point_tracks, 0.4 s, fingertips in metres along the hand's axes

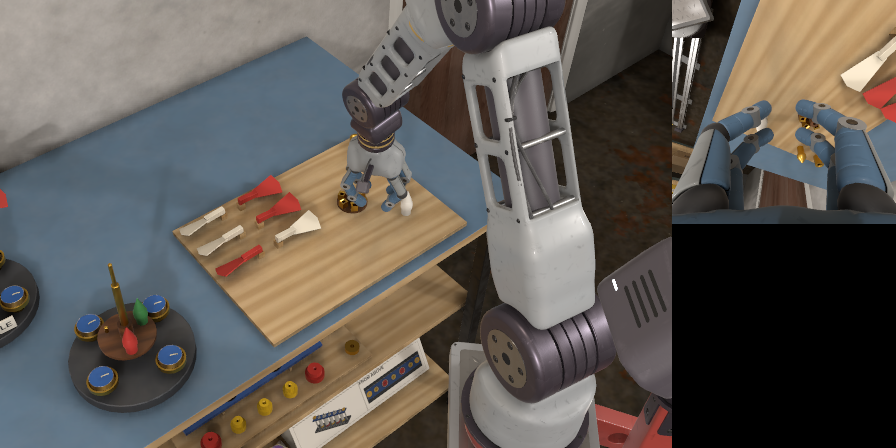R 70 -52 1426, 4 56 83, -96 -20 18, 26, tips 18 -21 147, 18 21 146, -18 21 146, -18 -21 147. Camera 1906, 0 -69 -73
0: (375.1, 149.8, 1.327)
1: (388.2, 195.6, 1.422)
2: (362.5, 190.5, 1.430)
3 thumb: (0.018, -0.021, 0.147)
4 index: (0.018, 0.021, 0.146)
5 middle: (-0.018, 0.021, 0.146)
6 ring: (-0.018, -0.021, 0.147)

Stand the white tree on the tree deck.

0: (398.7, 141.2, 1.359)
1: (412.5, 190.3, 1.448)
2: (390.5, 179.7, 1.466)
5 middle: (-0.018, 0.021, 0.145)
